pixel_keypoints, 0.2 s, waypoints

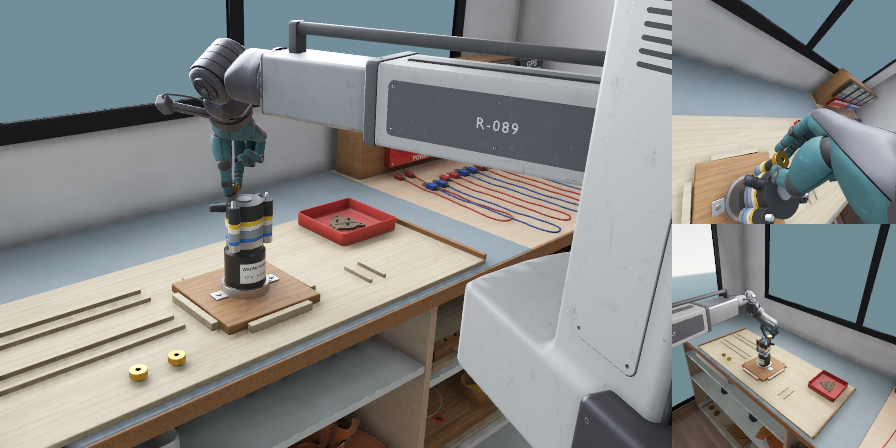R -170 -64 1123, -3 93 38, 5 -37 93, 17, tips 15 31 121, 23 62 122, 6 64 123, -8 28 65, -17 31 57. Base. Camera 572, 3 -92 -38

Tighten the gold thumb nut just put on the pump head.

R391328500389440508398435493t502513496i500496499m499493497r500500499l501500501 B500500500
